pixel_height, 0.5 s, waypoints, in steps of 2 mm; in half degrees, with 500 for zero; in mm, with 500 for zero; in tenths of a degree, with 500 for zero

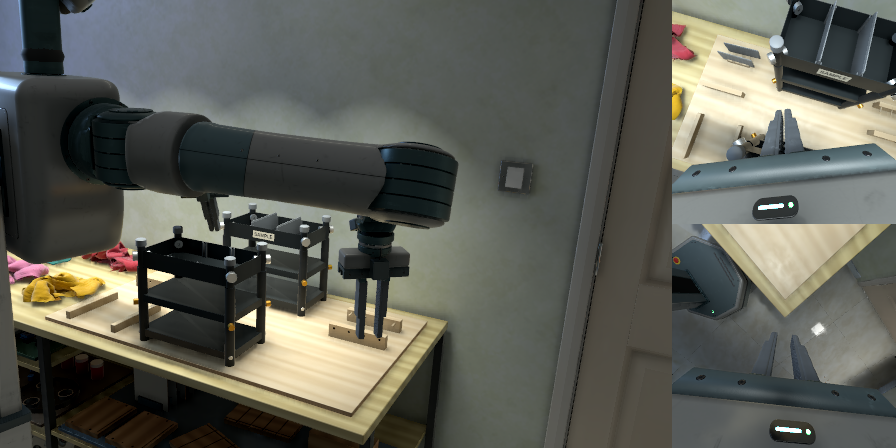R 90 495 1053, 0 100 0, 97 0 25, 25. L -322 447 1588, 9 89 44, 100 -8 -3, 4. Base. Camera 1511, 1 26 97, 100 -5 0

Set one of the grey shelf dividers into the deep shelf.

R368330508 L200238493479444478524 B500500500
